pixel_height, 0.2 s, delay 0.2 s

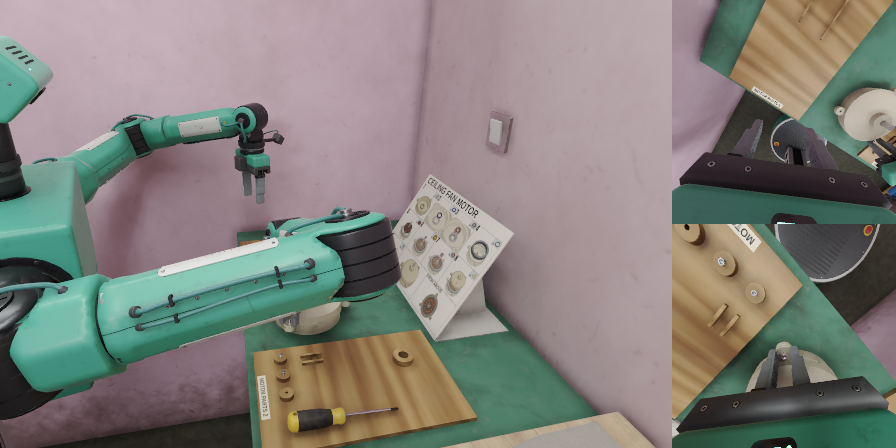R -91 598 809, -1 100 0, -93 -1 37, 18. L -215 419 1121, -1 100 -1, 60 0 -80, 62. Base. Camera 651, 1 41 91, 100 -2 0

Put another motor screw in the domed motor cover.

R287311076500505500508 L253194231500500500500 B500500500
